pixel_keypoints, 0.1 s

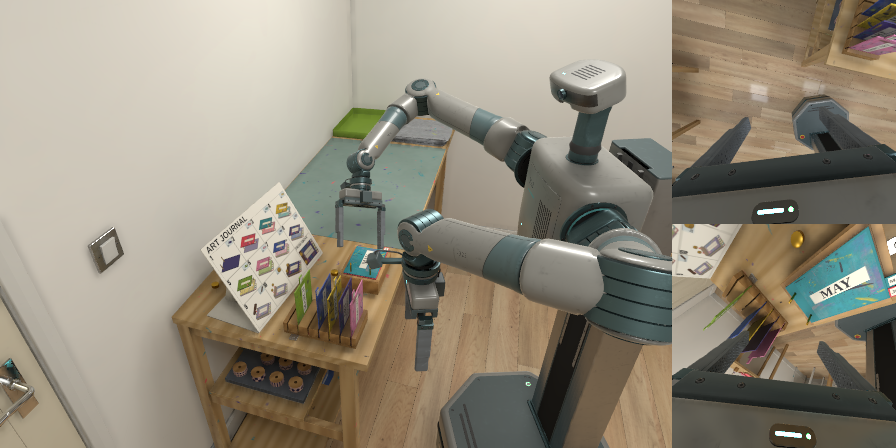R 76 62 1440, -1 99 -14, 90 6 42, 128. L 162 232 959, 4 84 55, -1 -55 84, 128. Base. Camera 1013, -4 -84 -55

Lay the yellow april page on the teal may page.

R520473465500535469539531484 L581602500573630500584711500 B500500500
